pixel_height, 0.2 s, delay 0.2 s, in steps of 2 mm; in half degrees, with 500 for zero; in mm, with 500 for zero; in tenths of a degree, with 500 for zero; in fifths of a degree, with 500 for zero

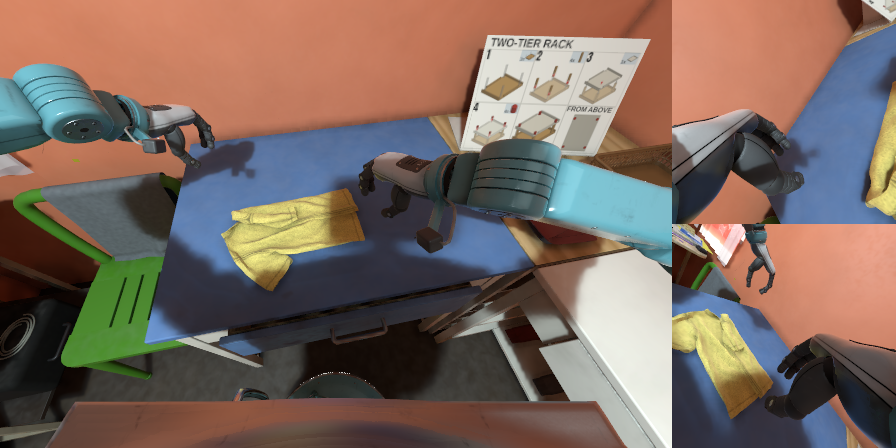R 75 337 289, -15 97 21, -57 -26 78, 38, tips 15 21 124, 21 74 125, 4 74 125. L -287 337 423, 4 98 17, -24 18 -96, 38, tips 15 -20 124, 21 -73 125, 4 -73 126. Base. Head 0 55. Camera 1290, 0 82 57, 100 0 0

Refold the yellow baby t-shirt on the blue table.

R373198472498502499499t501501500i500499500m500499500 L208156472497498500497t500498500i500502500m500503500 B500500500
